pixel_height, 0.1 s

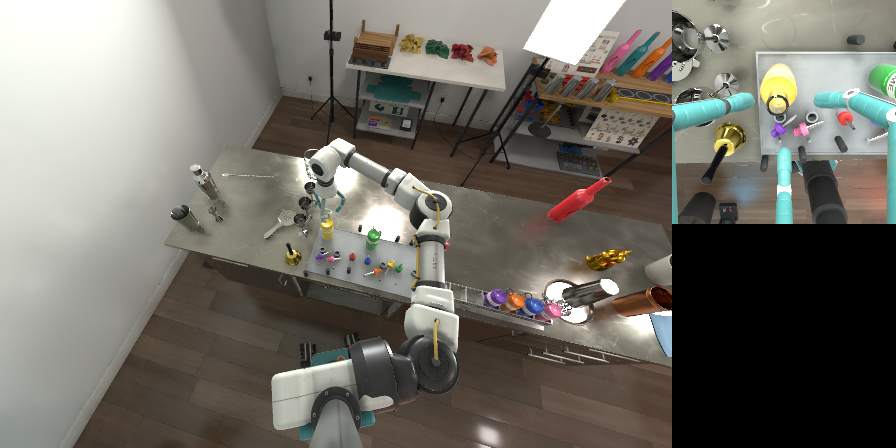R -37 913 576, 1 100 -1, 71 -1 -71, 67, tips 0 -40 199, 35 20 199, -34 20 199. Base. Camera 1143, 0 87 50, 100 0 0

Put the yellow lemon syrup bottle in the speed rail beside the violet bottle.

R325212215501500500501t500501500i500500501m500501500 B500500500
